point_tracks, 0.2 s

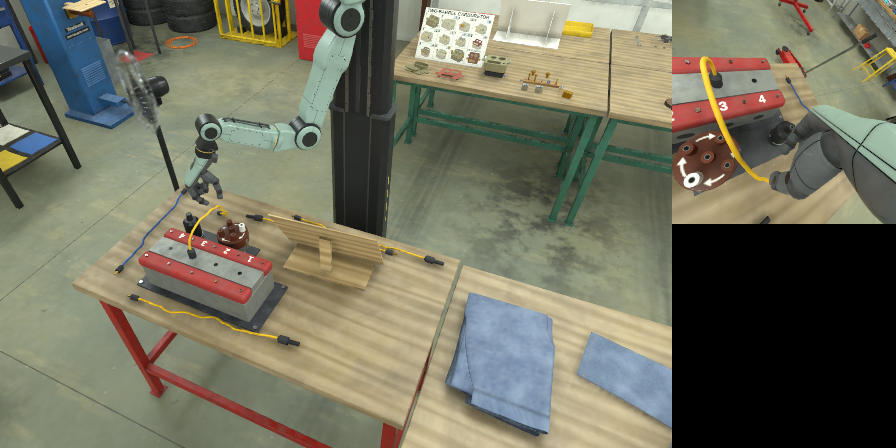R -433 -90 1589, 35 68 65, -91 40 8, 18, tips 19 30 148, 20 83 150, 8 52 89, -13 48 79. Base. Camera 1186, -2 -74 -67
0: (191.8, 171.5, 1.511)
1: (215.8, 195.0, 1.588)
2: (206.0, 199.5, 1.591)
3: (0.019, 0.030, 0.148)
4: (0.020, 0.083, 0.150)
5: (0.008, 0.052, 0.089)
6: (-0.013, 0.048, 0.079)
base: (0.000, 0.000, 0.000)

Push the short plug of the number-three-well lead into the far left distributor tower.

0: (196.7, 169.4, 1.502)
1: (217.4, 190.9, 1.595)
2: (207.2, 194.5, 1.596)
3: (0.019, 0.030, 0.149)
4: (0.020, 0.082, 0.149)
